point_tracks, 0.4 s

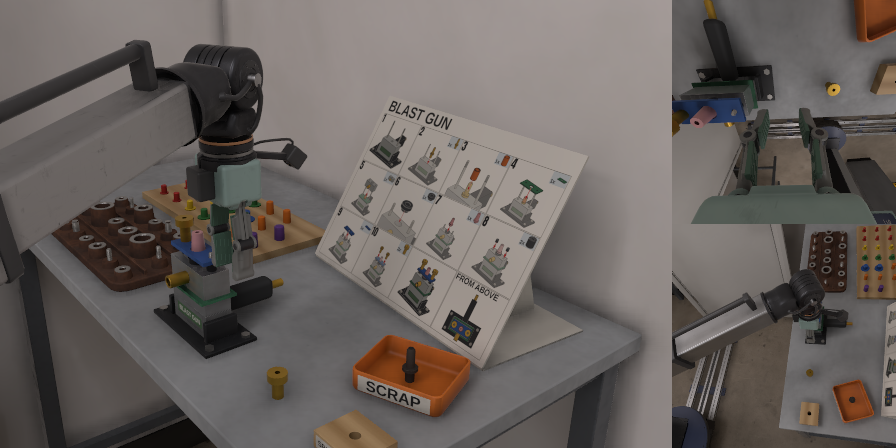R -129 45 899, -1 93 37, 61 30 -74, 38. Camera 522, 1 -93 -37
0: (226.6, 167.2, 0.854)
1: (219.9, 251.6, 0.920)
2: (243.4, 267.5, 0.877)

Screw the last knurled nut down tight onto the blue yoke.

0: (268.8, 239.0, 0.804)
1: (247.4, 331.7, 0.851)
2: (296.7, 333.5, 0.848)
